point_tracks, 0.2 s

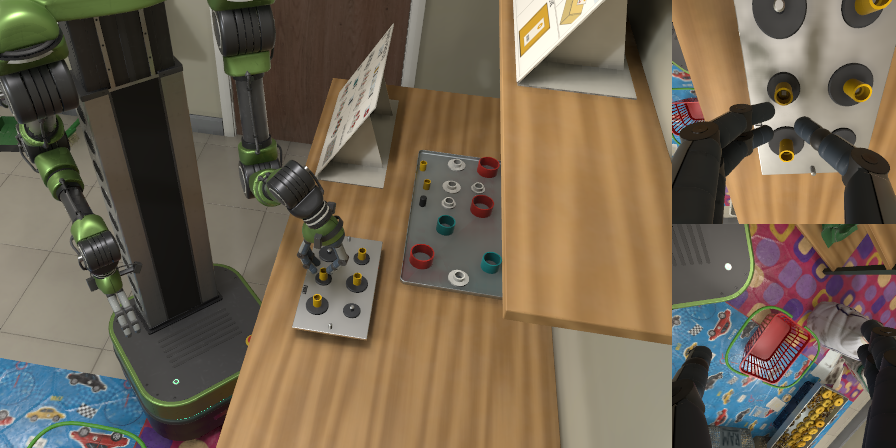R -531 229 1602, 17 86 48, 55 32 -77, 126, tips 0 -75 146, 12 74 147, -12 74 147. L -30 94 1430, -3 70 71, 95 24 -19, 17, tips 0 18 145, 12 -16 146, -12 -16 147. Base. Camera 2012, 3 -70 -72
0: (105.8, 275.4, 1.545)
1: (113.7, 302.7, 1.658)
2: (130.8, 328.3, 1.546)
3: (0.000, -0.075, 0.146)
4: (0.012, 0.074, 0.147)
5: (-0.012, 0.074, 0.147)
10: (322.5, 227.8, 1.345)
11: (329.4, 267.4, 1.427)
12: (313.7, 263.2, 1.434)
13: (0.000, 0.018, 0.145)
14: (0.012, -0.016, 0.146)
15: (-0.012, -0.016, 0.147)
base: (0.000, 0.000, 0.000)

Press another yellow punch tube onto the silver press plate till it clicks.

0: (105.6, 276.0, 1.544)
1: (113.6, 303.2, 1.658)
2: (130.7, 328.8, 1.545)
10: (322.2, 228.5, 1.344)
11: (329.3, 268.0, 1.426)
12: (313.4, 263.8, 1.433)
14: (0.012, -0.017, 0.146)
